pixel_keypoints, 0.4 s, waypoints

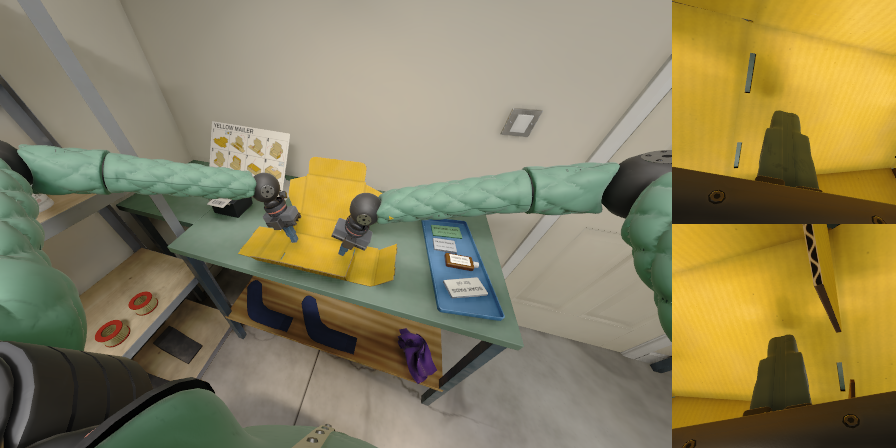R 21 91 747, -28 62 73, 92 40 2, 0. L -147 51 787, 31 76 56, 91 -7 -41, 0. Base. Head 17 41. Camera 1444, 0 -74 -67

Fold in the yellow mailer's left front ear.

R498504550490538541498542536 L406478491428519489423519490 B500500498
